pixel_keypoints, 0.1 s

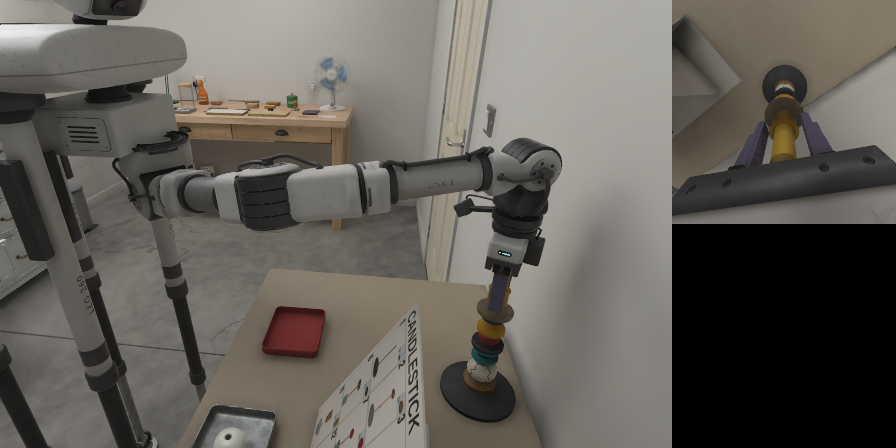R 270 118 649, 0 90 43, 53 -36 77, 46. Base. Camera 617, 0 -90 -44

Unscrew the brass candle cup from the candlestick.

R675507500647612518675595484 B500500500
